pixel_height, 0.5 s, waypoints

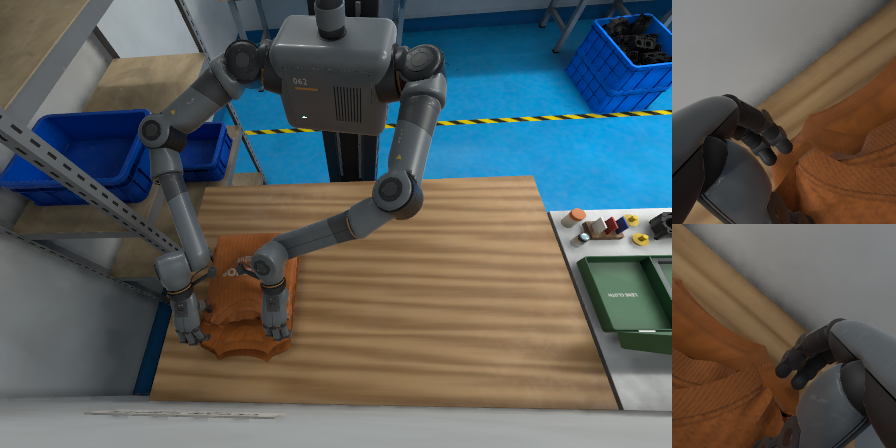R -454 891 172, 0 100 1, 3 1 -100, 59, tips 17 8 124, 27 84 125, 6 84 124, -16 84 121. L -238 886 180, 0 100 1, -1 -1 100, 58, tips 17 -10 124, 27 -84 125, 6 -84 125, -16 -84 121. Base. Camera 957, -7 87 48, 100 8 0

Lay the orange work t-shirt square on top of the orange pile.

R203322089500500500494t500506500i500498500m500498500r500495500 L275317093500500500498i500501500m500501500r500501500 B500500500
